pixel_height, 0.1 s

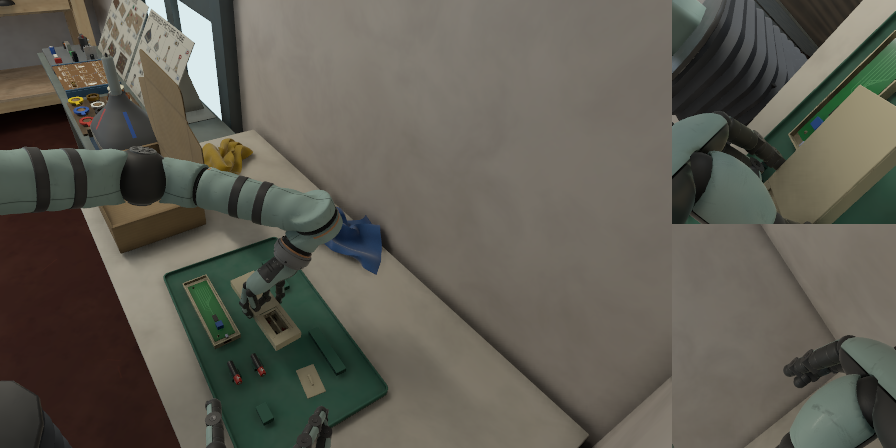R -35 388 182, 6 15 99, 100 1 -6, 81, tips 13 -10 103, 18 89 104, 3 90 105. L -86 615 485, 1 100 1, 80 -1 60, 29, tips 13 -10 105, 13 -67 105, 6 -37 54. Base. Camera 678, 5 64 76, 100 -7 0

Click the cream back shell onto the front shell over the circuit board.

R266414290500500500500 L258303066500470501486t501479497i502521496m500500500 B500500500
